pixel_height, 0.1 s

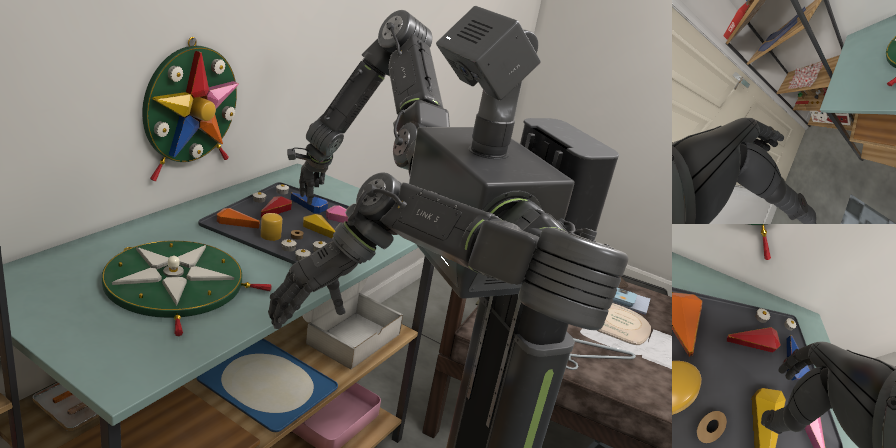R 3 742 1658, 3 99 -14, -21 14 97, 50, tips 12 8 104, 20 70 105, 5 70 105, -8 34 56, -18 32 50. L 18 573 870, 0 100 0, 95 0 30, 81, tips 13 10 103, 18 -89 104, 3 -90 105, -11 -90 102, -24 -88 86. Base. Camera 831, 5 44 90, 99 -10 0

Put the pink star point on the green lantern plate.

R328193088510550499502t500498500i500502500m500501500l500500500 L307311259500500500500 B500500500
